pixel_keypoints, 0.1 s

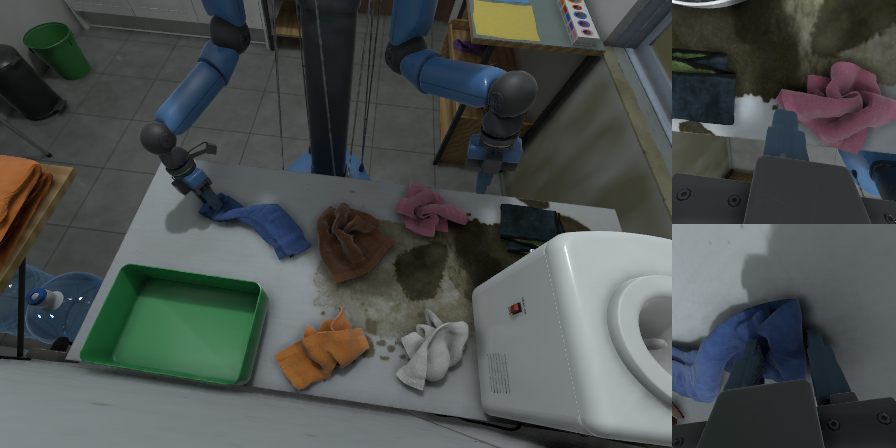R -356 -63 887, 25 61 75, -77 -34 54, 42. L 335 -87 713, 13 62 77, -94 -18 30, 0. Base. Camera 1540, 2 -46 -89

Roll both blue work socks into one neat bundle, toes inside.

R351422504379469516375465492 L658378500 B500500500
